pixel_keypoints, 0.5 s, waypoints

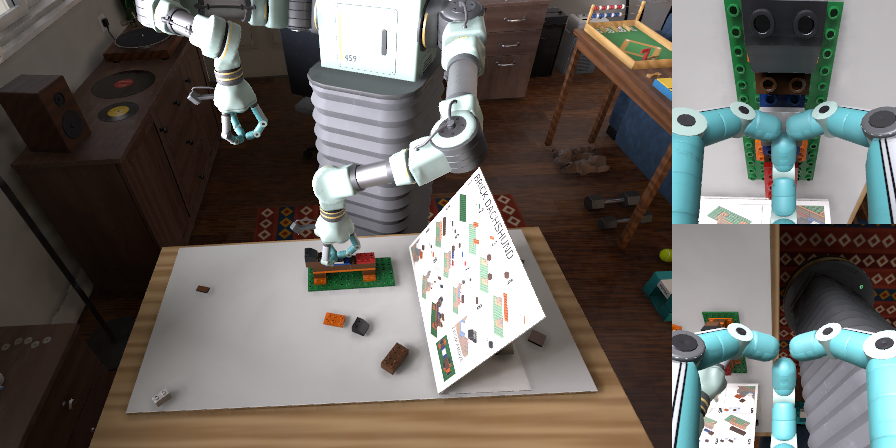R -221 -206 1064, 6 73 69, 46 -63 63, 10, tips 0 -13 133, 11 7 133, -11 6 133. L 0 86 1118, 5 73 68, -55 -55 62, 5, tips 0 11 130, 9 -6 130, -9 -5 130. Base. Camera 906, -5 -73 -68

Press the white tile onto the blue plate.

R397304499403379497413366501t500499501i500500500m499500500 L499484479497531484506543477t500505505i505498504m494496505 B500500500
